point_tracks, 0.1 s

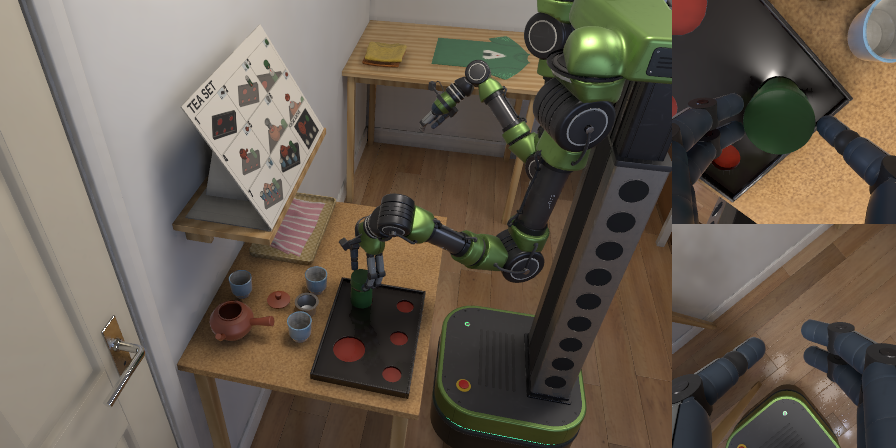R 301 -324 1835, -33 43 84, 74 -43 51, 28, tips 0 -23 146, 12 22 146, -12 22 147. L 63 123 1375, -15 81 56, -45 -56 69, 56, tips 0 34 145, 12 -39 147, -12 -38 146. Base. Camera 1070, 0 -77 -64
0: (445.1, 101.5, 1.735)
1: (422.1, 126.5, 1.823)
2: (431.7, 121.5, 1.848)
3: (0.000, -0.023, 0.146)
4: (0.012, 0.022, 0.146)
5: (-0.012, 0.022, 0.147)
10: (369.8, 234.0, 1.307)
11: (353.4, 263.7, 1.401)
12: (368.3, 283.0, 1.349)
13: (0.000, 0.034, 0.145)
14: (0.012, -0.039, 0.147)
15: (-0.012, -0.038, 0.146)
base: (0.000, 0.000, 0.000)

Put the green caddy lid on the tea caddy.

3: (0.000, -0.024, 0.146)
4: (0.012, 0.022, 0.147)
5: (-0.012, 0.023, 0.147)
10: (362.7, 224.0, 1.310)
11: (345.1, 252.1, 1.410)
12: (363.3, 275.7, 1.345)
13: (0.000, 0.045, 0.146)
14: (0.012, -0.046, 0.147)
15: (-0.012, -0.045, 0.146)
